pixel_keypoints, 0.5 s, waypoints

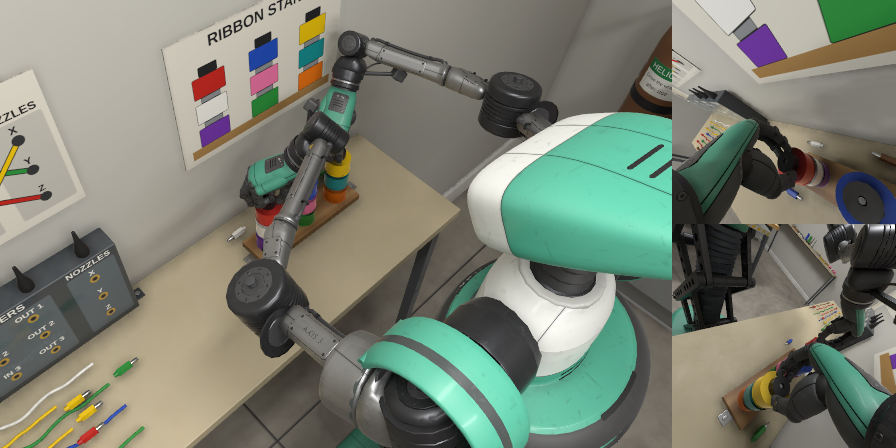R 5 -157 1271, -7 60 79, -32 74 -59, 25, tips 15 26 124, 23 66 125, 6 66 124, -10 40 60, -21 40 55. L -135 -49 1178, -7 60 80, 99 -2 10, 25, tips 15 -27 124, 24 -67 125, 6 -66 125, -10 -40 60, -21 -40 55. Base. Camera 1081, 7 -60 -80

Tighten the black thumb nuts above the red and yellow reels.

R506326500507385495496394505t501513497i499493499m500497499r500501497l500502496 L430400500439465495425458504t502486496i499507498m500508497r500499498l500499497 B500500500
